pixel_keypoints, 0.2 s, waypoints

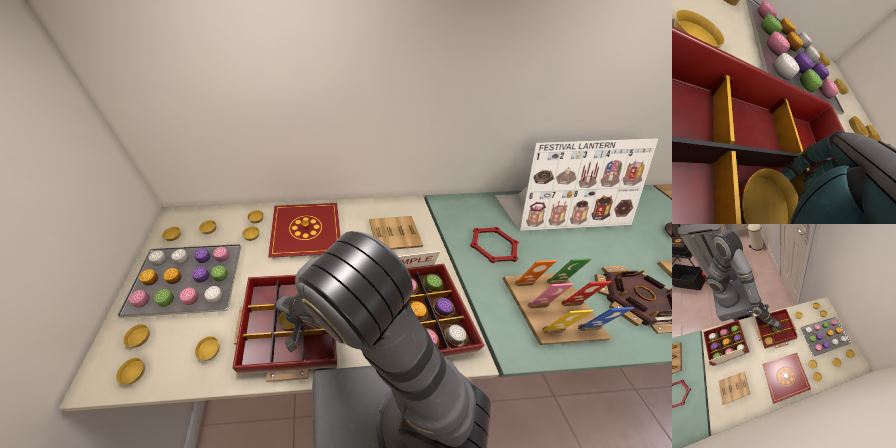R -126 255 728, 0 68 73, -76 -48 44, 38, tips 13 5 104, 13 73 105, 5 37 57. Base. Head -5 48. Camera 733, 0 -68 -74

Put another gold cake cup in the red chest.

R444596459459644461442619467t500498500i500501500m500500500 B500500500 E499500
